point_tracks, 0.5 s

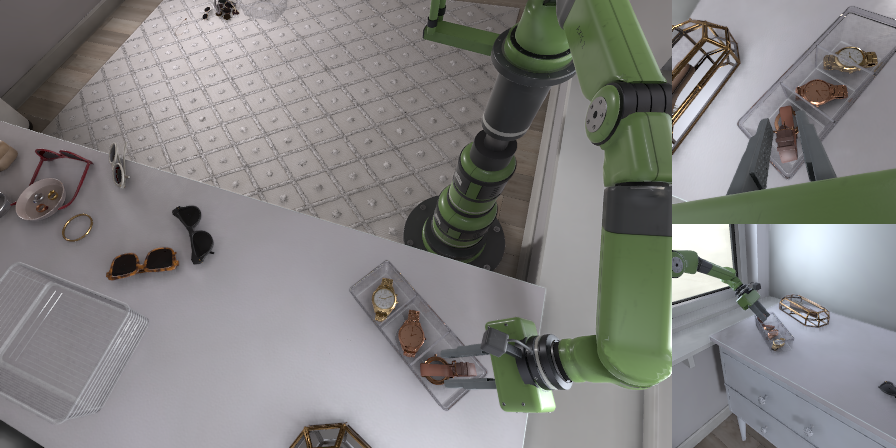R 170 225 537, -62 35 70, 0 -89 45, 31. Camera 644, -11 -45 -89
0: (522.4, 362.5, 0.453)
1: (447.4, 386.1, 0.526)
2: (442.7, 350.6, 0.549)

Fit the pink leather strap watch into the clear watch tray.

0: (528.2, 361.2, 0.436)
1: (449.8, 385.7, 0.508)
2: (444.8, 349.1, 0.531)
